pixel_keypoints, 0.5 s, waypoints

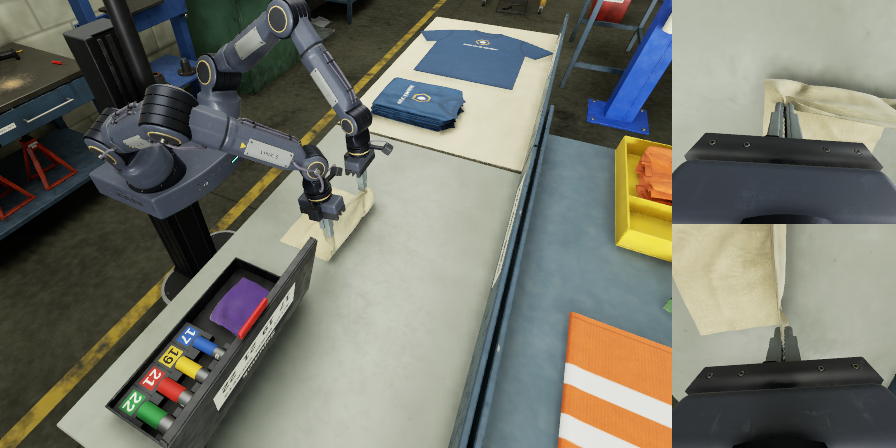R -21 21 1018, 17 74 65, 87 20 -45, 2. L 83 -119 1162, 13 73 68, -46 65 -61, 2. Base. Camera 855, -1 -69 -73

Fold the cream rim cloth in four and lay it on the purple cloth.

R448452562462502547465503550 L497393539498440542500437537 B500500500
